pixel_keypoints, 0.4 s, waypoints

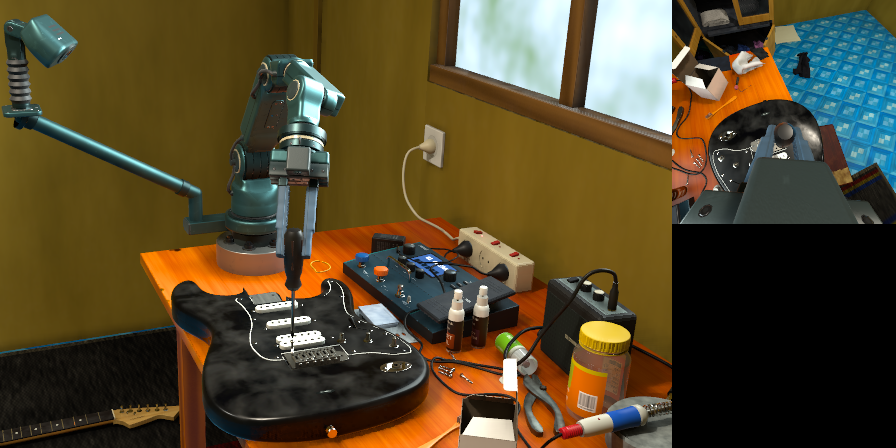R -57 34 1165, -6 95 -31, -100 -5 3, 23. Camera 1359, 3 -94 -34

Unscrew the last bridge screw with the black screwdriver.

R485417493462537496449532503
